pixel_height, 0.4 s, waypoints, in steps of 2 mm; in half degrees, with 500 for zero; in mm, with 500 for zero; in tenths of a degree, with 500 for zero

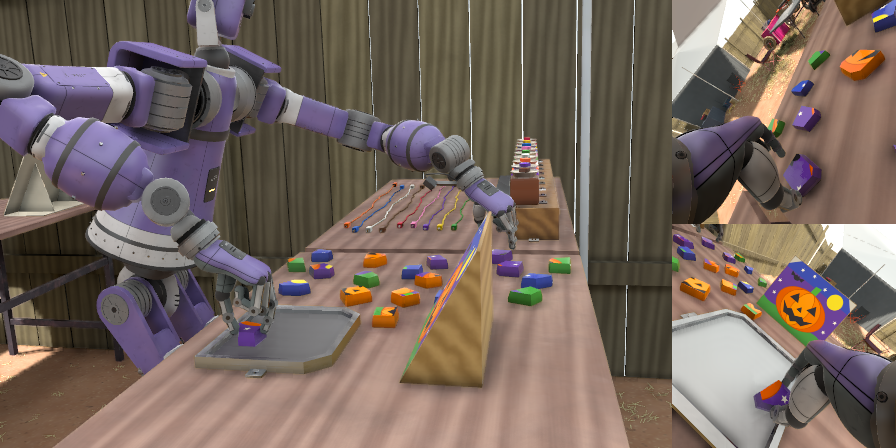R -150 355 1021, 0 100 0, 100 0 -9, 18, tips 14 24 124, 15 68 125, 6 45 63, -10 42 56. L 338 367 1521, 21 97 16, -63 1 78, 35, tips 15 -13 124, 15 -81 126, 6 -44 75, -10 -40 66. Base. Camera 1252, -1 20 98, 100 6 0

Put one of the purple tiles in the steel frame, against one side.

R250335440500499500485t502513497i502487497r500500500 L498240443500500500499t500500500i500500500m500500500r500500500 B500500500
